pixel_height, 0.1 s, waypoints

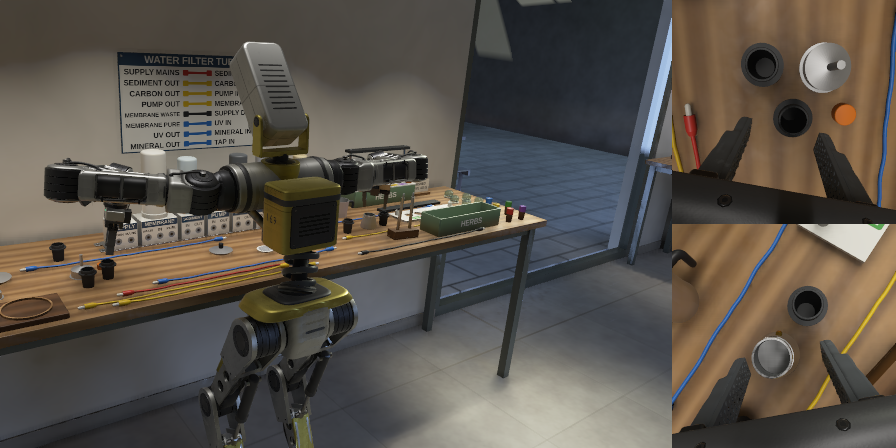R 195 630 2195, 6 92 39, 99 0 -15, 68. L -600 626 1569, -16 99 -6, -36 0 93, 61. Base. Camera 727, 2 31 95, 100 -7 0

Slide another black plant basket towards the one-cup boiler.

R356205102481500504500 L109245102499501500500 B500500500
